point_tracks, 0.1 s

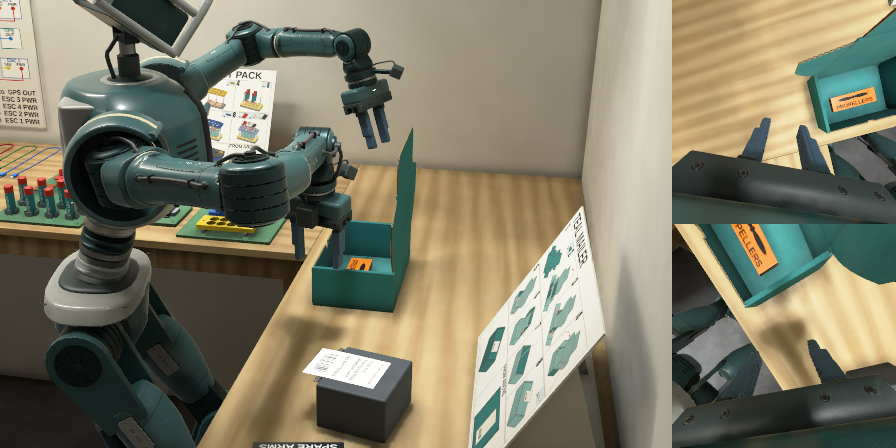R -30 56 1519, 2 89 46, 89 20 -42, 64. L 91 -181 1868, 27 94 23, -63 35 -70, 37. Base. Camera 779, 0 -92 -38
0: (315.4, 193.3, 1.463)
1: (296.7, 250.2, 1.537)
2: (339.1, 260.4, 1.501)
10: (362.5, 84.8, 1.841)
11: (369.2, 142.8, 1.848)
12: (385.0, 135.3, 1.888)
base: (0.000, 0.000, 0.000)

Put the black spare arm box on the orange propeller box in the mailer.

0: (306.5, 202.2, 1.412)
1: (288.7, 259.0, 1.490)
2: (331.5, 272.2, 1.447)
10: (362.4, 84.7, 1.841)
11: (369.1, 142.7, 1.848)
12: (384.9, 135.2, 1.888)
